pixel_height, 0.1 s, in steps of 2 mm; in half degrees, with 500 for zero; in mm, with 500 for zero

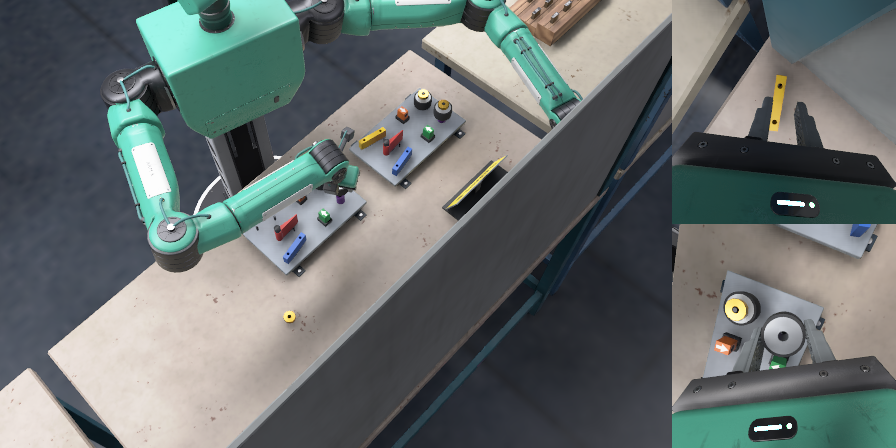R -74 1448 895, 6 96 28, 97 1 -26, 49. L 518 1498 946, 26 96 -8, -29 0 -96, 28. Camera 2420, -5 88 48, 100 6 0

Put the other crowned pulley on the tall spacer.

R338185483500500500495
